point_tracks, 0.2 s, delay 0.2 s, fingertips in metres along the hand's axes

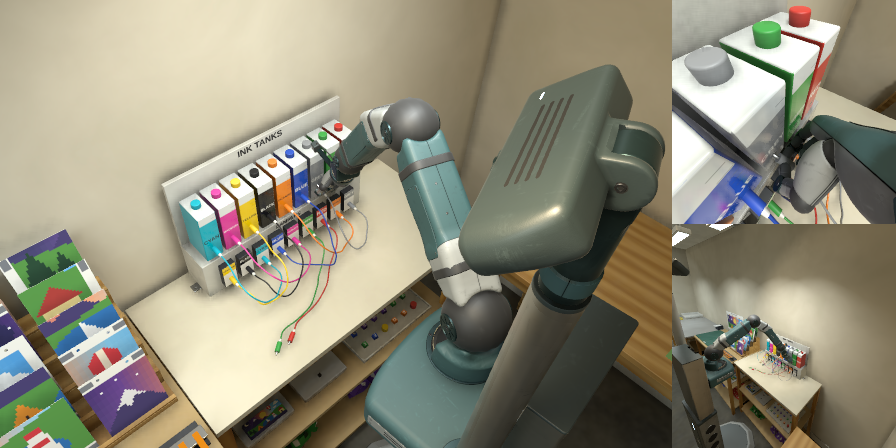R -46 -84 1497, -63 53 57, 52 -25 82, 0, tips 15 39 104, 18 59 108, 6 45 62. Base. Camera 1197, 1 -68 -74
0: (346.2, 166.3, 1.429)
1: (316.2, 192.9, 1.489)
2: (320.2, 191.5, 1.505)
3 thumb: (0.015, 0.039, 0.104)
4 index: (0.018, 0.059, 0.108)
5 middle: (0.006, 0.045, 0.062)
base: (0.000, 0.000, 0.000)

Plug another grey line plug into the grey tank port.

0: (347.9, 167.6, 1.430)
1: (317.3, 194.4, 1.487)
2: (322.1, 193.1, 1.506)
3 thumb: (0.014, 0.035, 0.106)
4 index: (0.017, 0.062, 0.108)
5 middle: (0.006, 0.045, 0.063)
base: (0.000, 0.000, 0.001)
